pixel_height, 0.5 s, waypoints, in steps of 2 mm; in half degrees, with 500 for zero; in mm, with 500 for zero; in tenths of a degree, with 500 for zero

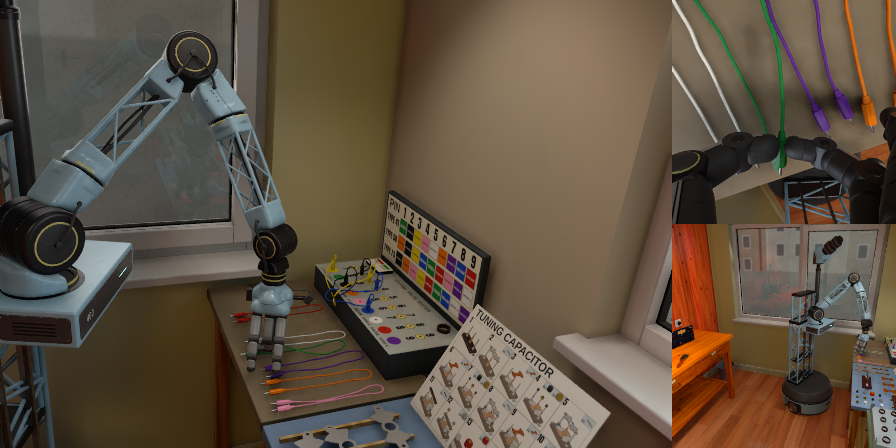R -102 828 1293, 0 100 -4, -5 -4 -100, 4, tips 0 -17 157, 30 103 173, 0 10 160, -30 101 173. Base. Camera 1631, 3 35 94, 100 -8 0

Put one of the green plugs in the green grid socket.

R270342404500500500496t500512493i500491503m500480487r500494503 B500500500
